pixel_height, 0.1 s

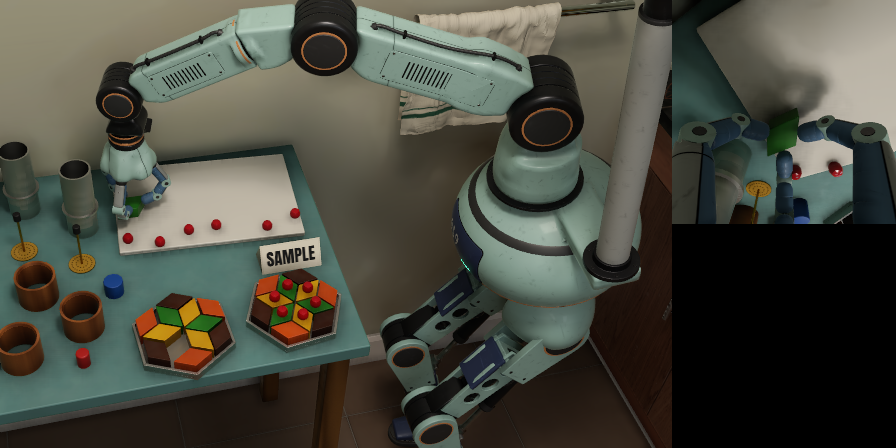R -274 1218 1250, -1 100 0, 76 1 -65, 32, tips 0 -25 132, 20 12 132, -20 12 132. Base. Camera 1248, 5 70 71, 100 -8 0

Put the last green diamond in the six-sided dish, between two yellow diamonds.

R131203032500500500485t500503499i497496498m504497498 B500500500
